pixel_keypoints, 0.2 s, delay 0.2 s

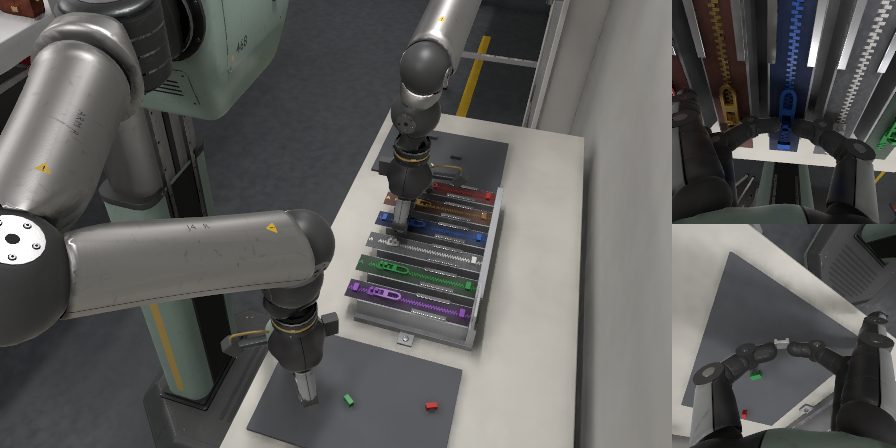R -53 226 845, 0 71 70, -31 -67 68, 9, tips 0 -16 128, 23 91 139, 0 11 131, -23 94 136. L 127 -7 1063, 2 71 70, -32 67 -67, 10, tips 0 17 129, 23 -94 137, 0 -11 131, -23 -91 137. Base. Camera 761, 0 -74 -67

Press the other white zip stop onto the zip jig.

R472590499476678502473660495t500502499i500504496m500498499r500500500 L574408493566495491571474497t500505500i500496497m500493500r500495497 B500500500
